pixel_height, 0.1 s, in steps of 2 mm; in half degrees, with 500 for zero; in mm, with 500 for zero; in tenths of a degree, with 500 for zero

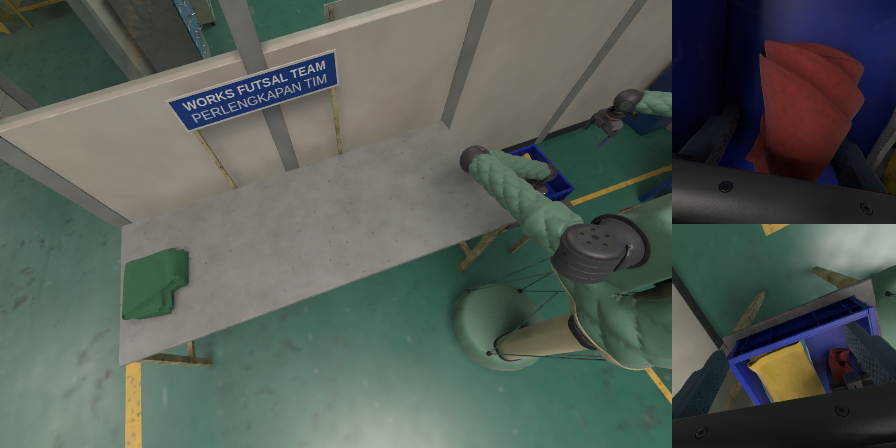R 1141 1164 1028, -1 100 0, 16 0 -99, 110. L 915 1437 869, 2 100 -4, -32 5 95, 80. Base. Camera 2160, -8 88 46, 100 9 0

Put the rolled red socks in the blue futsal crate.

R592135498 L526196363500500500499 B500500500
